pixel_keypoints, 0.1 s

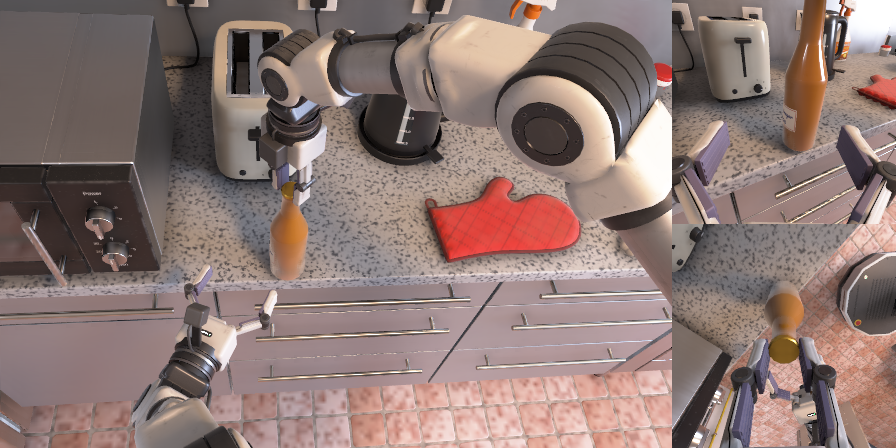R -65 -55 819, -9 55 83, 74 59 -31, 28. L -145 88 867, 34 -71 61, 93 35 -12, 96. Camera 903, 10 -55 -83

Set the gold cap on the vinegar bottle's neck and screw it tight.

R457355497450435492459446503 L367683499440604499371564499
